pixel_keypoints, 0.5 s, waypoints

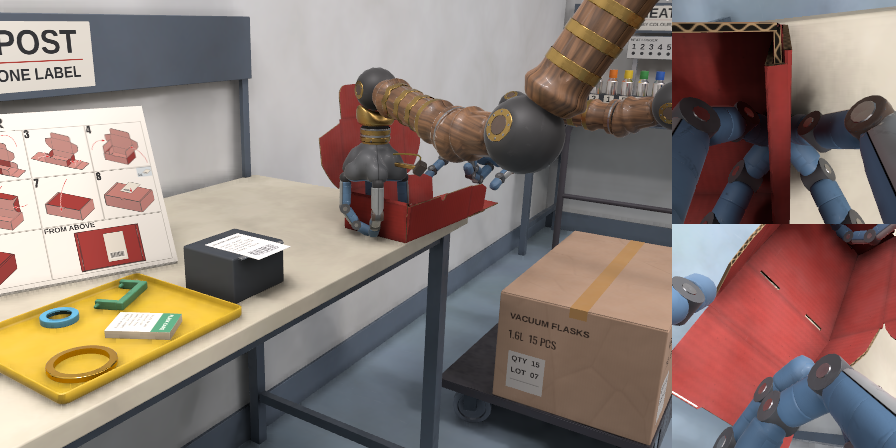R 308 -108 1589, -55 69 -47, -76 -18 62, 164, tips 0 -80 179, -25 0 112, -10 104 180, 17 0 147. L 75 11 1354, -1 96 29, 7 29 -96, 8, tips 0 14 172, 15 -3 170, 4 -14 170, -11 3 172. Base. Camera 1264, 0 -96 -29

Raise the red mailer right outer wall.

R649384500664441498592424503t500484501i500500501m510498499r504500495 L537427501536515504536510498t500487492i482503489m496518489r522497484
